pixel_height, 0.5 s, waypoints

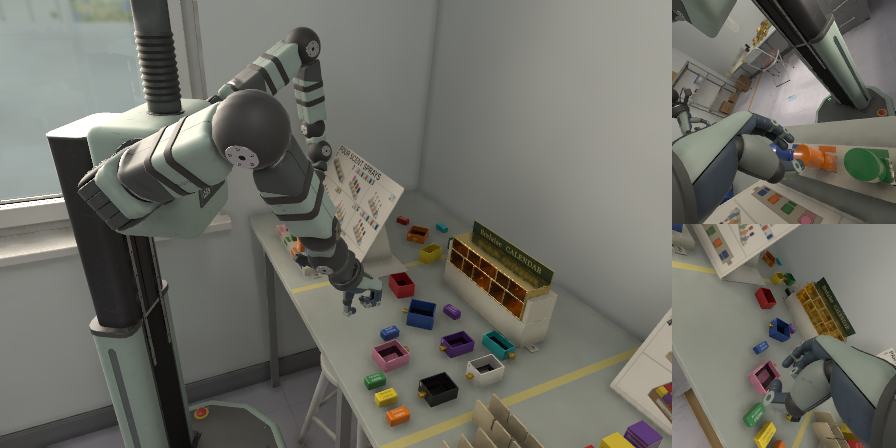R 60 568 720, -1 100 -1, 77 1 64, 12, tips 14 22 91, 14 57 91, 6 37 63, -8 34 56. L -85 583 1156, 0 100 0, 36 0 93, 23, tips 13 -21 104, 20 -57 105, 5 -57 105, -8 -33 56. Base. Camera 708, 1 46 89, 100 -2 0

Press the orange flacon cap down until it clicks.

R359310140500500500499t500499500i500500500m500500500r500500499 L304214139500500500508t500505500i500495500m500495500r499500500 B500500500
